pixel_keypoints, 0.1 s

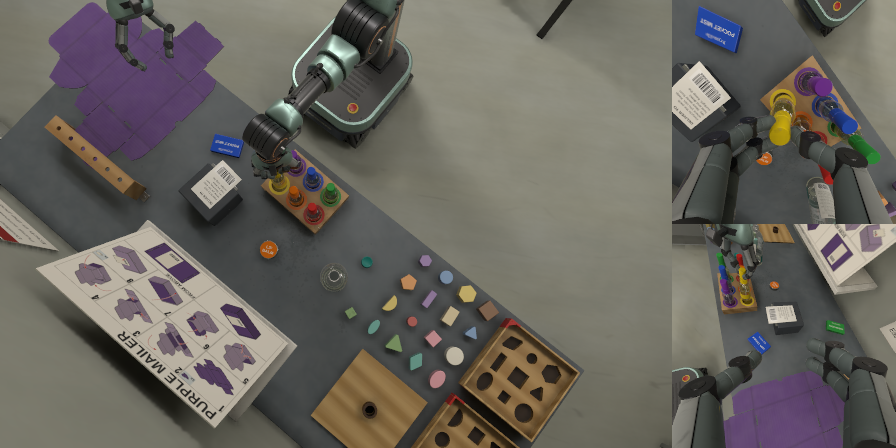R -400 -366 1045, 21 76 61, -80 49 -34, 48, tips 0 -33 145, 12 33 146, -12 32 146. L -147 -132 1170, -4 17 98, 99 -10 6, 10, tips 0 13 143, 12 -17 146, -12 -11 145. Base. Camera 1303, 0 -17 -99

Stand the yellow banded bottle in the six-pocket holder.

R293165500334241501303260499t500500500i500500500m500500500 L436397506444420505436421505t500479489i500526487m500516493 B500500500
